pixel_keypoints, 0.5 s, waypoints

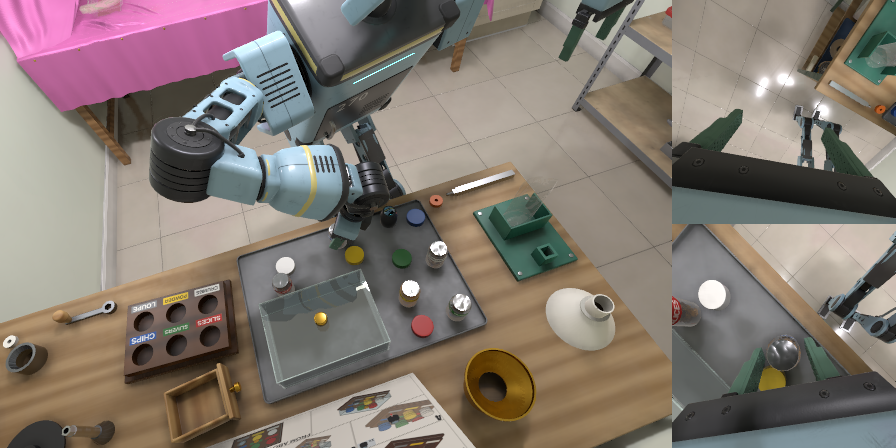R 5 21 838, -26 43 86, 24 -84 49, 56. L 535 -388 769, 7 52 85, -83 50 -24, 110. Base. Camera 769, -8 -53 -85

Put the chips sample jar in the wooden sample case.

R516476499498525508504499491 L779142500
